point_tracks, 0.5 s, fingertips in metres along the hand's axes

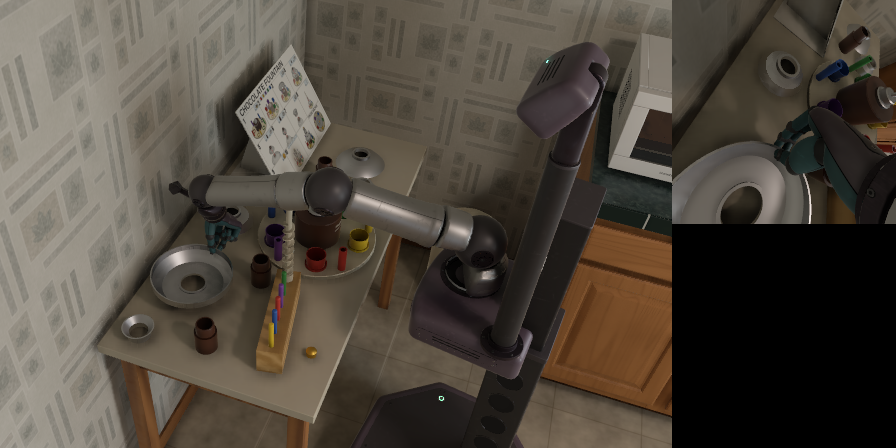R -313 62 1888, -20 88 43, 42 -32 85, 0, tips 15 37 123, 22 50 124, 6 51 124, -9 41 57, -21 40 52. Base. Camera 1398, 7 -74 -67
0: (220.4, 206.0, 1.836)
1: (212.0, 248.4, 1.879)
2: (216.3, 245.7, 1.896)
3 thumb: (0.015, 0.037, 0.123)
4 index: (0.022, 0.050, 0.124)
5 middle: (0.006, 0.051, 0.124)
6 ring: (-0.009, 0.041, 0.057)
7 little: (-0.021, 0.040, 0.052)
base: (0.000, 0.000, 0.000)

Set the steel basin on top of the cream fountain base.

0: (237.2, 169.5, 1.817)
1: (230.7, 214.2, 1.858)
2: (233.9, 211.4, 1.876)
3 thumb: (0.021, 0.076, 0.101)
4 index: (0.019, 0.032, 0.115)
5 middle: (0.004, 0.033, 0.112)
6 ring: (-0.010, 0.043, 0.055)
7 little: (-0.021, 0.041, 0.052)
